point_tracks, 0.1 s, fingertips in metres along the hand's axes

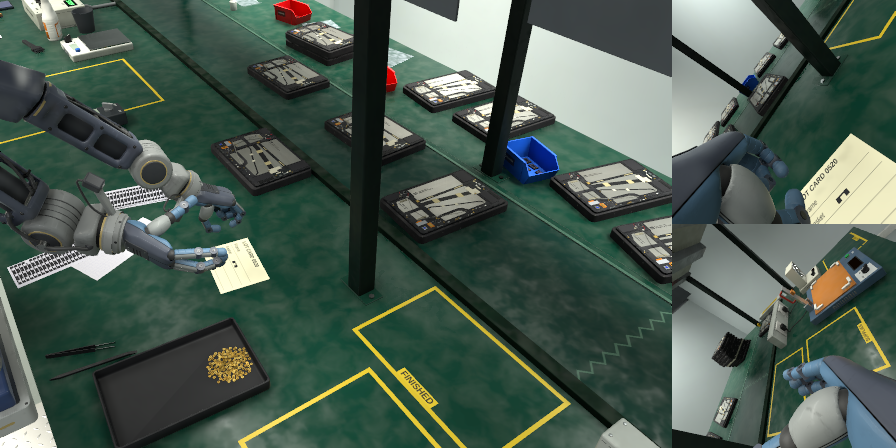R -197 5 889, 84 -37 40, 51 80 -32, 81, tips 13 -10 103, 18 89 104, 3 90 105, -11 90 102. L -226 10 1208, 6 76 64, -90 32 -29, 9, tips 14 -24 91, 15 -54 92, 5 -37 62, -8 -34 55. Camera 849, 0 -79 -62
0: (126.5, 258.3, 0.841)
1: (190.1, 200.3, 0.905)
2: (219.3, 253.8, 0.873)
3 thumb: (0.013, -0.010, 0.103)
4 index: (0.018, 0.089, 0.104)
5 middle: (0.003, 0.090, 0.105)
6 ring: (-0.011, 0.090, 0.102)
10: (213.2, 180.2, 1.131)
11: (218.0, 229.9, 1.204)
12: (231.3, 225.5, 1.212)
13 thumb: (0.014, -0.024, 0.091)
14 index: (0.015, -0.054, 0.092)
15 middle: (0.005, -0.037, 0.062)
16 ring: (-0.008, -0.034, 0.055)

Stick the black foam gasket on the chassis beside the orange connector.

0: (129.6, 269.3, 0.854)
1: (192.1, 211.4, 0.918)
2: (221.0, 264.5, 0.886)
10: (214.9, 188.8, 1.144)
11: (219.5, 237.6, 1.217)
12: (232.9, 233.1, 1.225)
13 thumb: (0.015, -0.025, 0.091)
15 middle: (0.005, -0.037, 0.063)
